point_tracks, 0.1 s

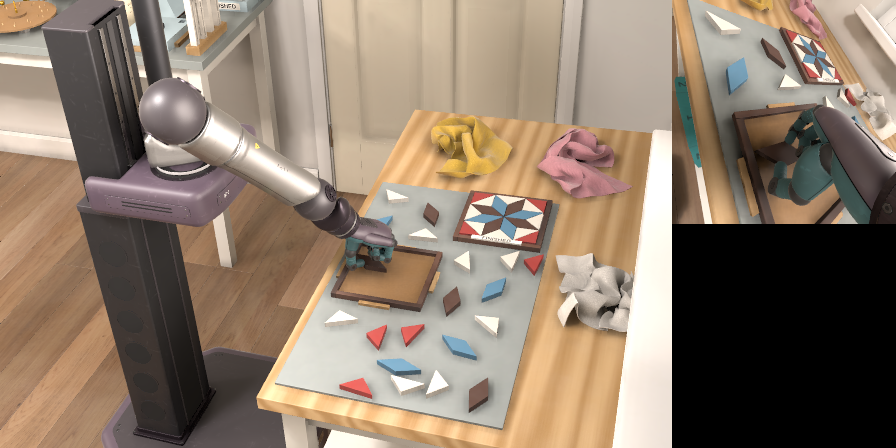R 69 80 1809, 6 80 59, 90 -30 32, 15, tips 17 26 106, 17 67 108, 6 44 67, -10 41 59, -22 41 53. Base. Camera 1123, -7 -82 -57
0: (368.2, 214.5, 1.738)
1: (362.5, 266.8, 1.804)
2: (378.2, 261.3, 1.815)
3: (0.017, 0.026, 0.106)
4: (0.017, 0.067, 0.108)
5: (0.006, 0.044, 0.067)
6: (-0.010, 0.041, 0.059)
7: (-0.022, 0.041, 0.053)
base: (0.000, 0.000, 0.000)

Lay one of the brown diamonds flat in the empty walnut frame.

0: (368.3, 215.9, 1.740)
1: (363.0, 268.0, 1.806)
2: (377.9, 262.8, 1.816)
3: (0.017, 0.027, 0.106)
4: (0.017, 0.066, 0.108)
6: (-0.010, 0.042, 0.059)
7: (-0.021, 0.040, 0.054)
